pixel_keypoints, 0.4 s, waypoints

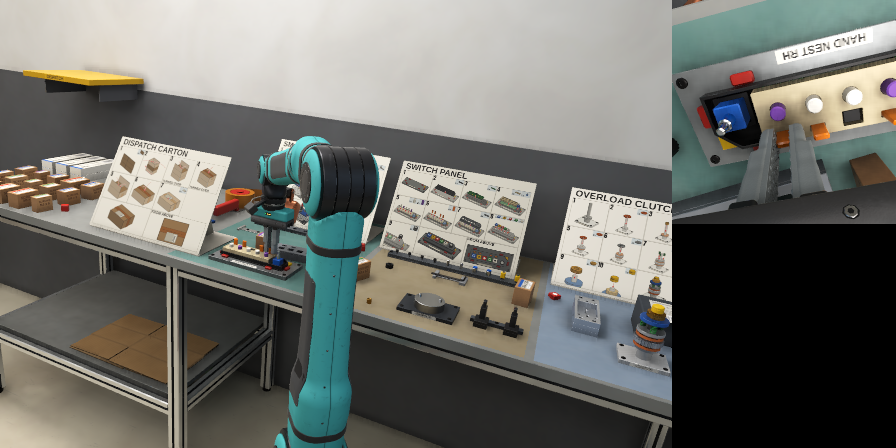R -182 68 1477, -9 95 31, -91 -21 36, 11. Base. Camera 601, 9 -94 -32

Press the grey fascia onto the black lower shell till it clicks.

R437471499440534498428530500 B500500500
